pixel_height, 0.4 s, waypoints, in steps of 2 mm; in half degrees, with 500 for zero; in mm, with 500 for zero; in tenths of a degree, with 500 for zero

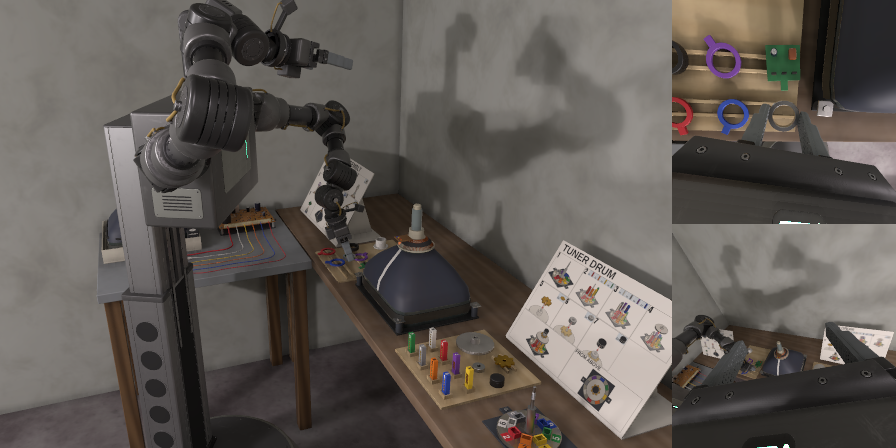R -21 154 1273, 71 29 64, 68 -8 -73, 110. L 30 817 1765, 29 96 4, 16 -1 -99, 40. Base. Camera 1650, -1 37 93, 100 1 0

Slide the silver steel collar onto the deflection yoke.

R326063748 L365221482501500501494 B500500500
